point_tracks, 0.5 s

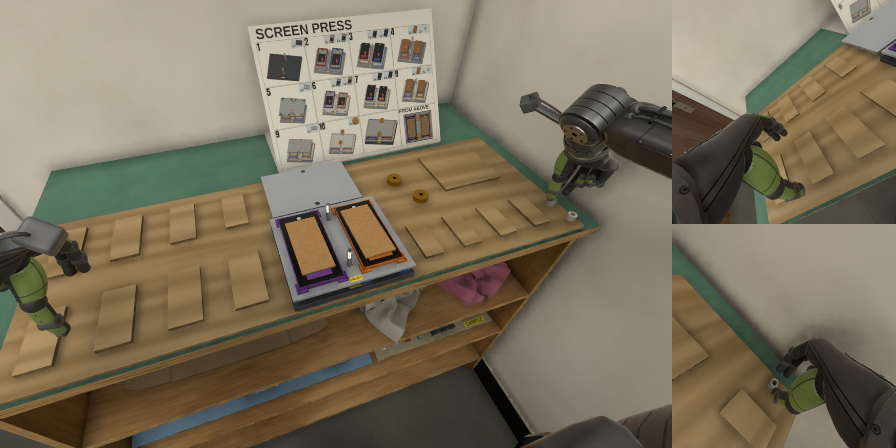R 438 -66 650, 0 70 72, 83 -40 39, 23, tips 15 28 124, 24 66 126, 6 66 125, -9 40 66, -21 39 59. L -339 89 415, 0 69 72, 33 68 -66, 76, tips 15 -1 124, 24 -92 125, 7 -92 125, -10 -40 66, -22 -39 59. Base. Head -19 46. Camera 466, 0 -69 -72
0: (591.8, 135.4, 0.563)
1: (551.2, 193.4, 0.641)
2: (563.6, 185.5, 0.658)
3: (0.015, 0.028, 0.124)
4: (0.024, 0.066, 0.126)
5: (0.006, 0.066, 0.125)
6: (-0.009, 0.040, 0.066)
7: (-0.021, 0.039, 0.059)
10: (-3.7, 228.2, 0.329)
11: (57.7, 327.2, 0.384)
12: (73.8, 264.1, 0.447)
13: (0.015, -0.001, 0.124)
14: (0.024, -0.092, 0.125)
15: (0.007, -0.092, 0.125)
16: (-0.010, -0.040, 0.066)
17: (-0.022, -0.039, 0.059)
base: (0.000, 0.000, 0.000)
head: (-0.330, 0.801)

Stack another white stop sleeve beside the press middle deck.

0: (587.0, 141.8, 0.573)
1: (548.7, 197.5, 0.652)
2: (558.9, 191.0, 0.667)
3: (0.015, 0.033, 0.124)
4: (0.024, 0.060, 0.126)
5: (0.006, 0.061, 0.125)
6: (-0.010, 0.040, 0.066)
10: (-3.7, 228.2, 0.329)
11: (57.7, 327.1, 0.384)
12: (73.8, 264.1, 0.447)
16: (-0.010, -0.040, 0.065)
17: (-0.021, -0.039, 0.059)
